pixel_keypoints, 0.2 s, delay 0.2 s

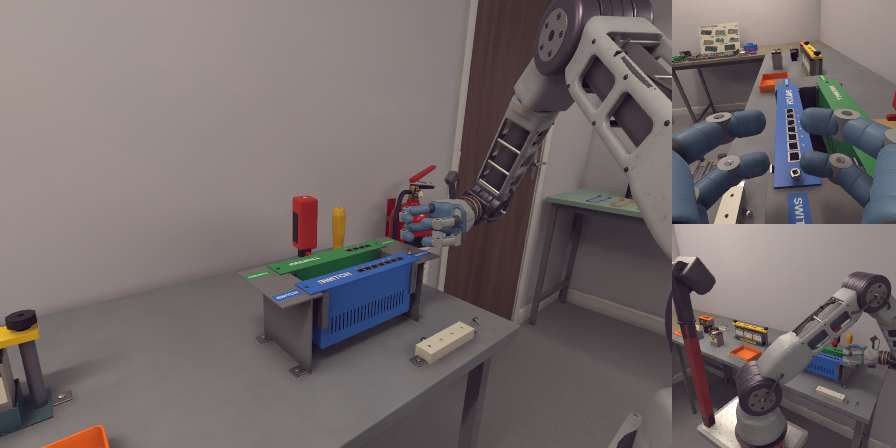R 146 14 683, -78 26 -57, -61 -16 77, 23, tips 18 -20 131, 18 19 130, -18 20 130, -18 -19 131. Base. Camera 377, 3 -96 -27

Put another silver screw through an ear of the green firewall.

R609443534579478555568486553t500500500i500500500m500500500r500500500 B500500500
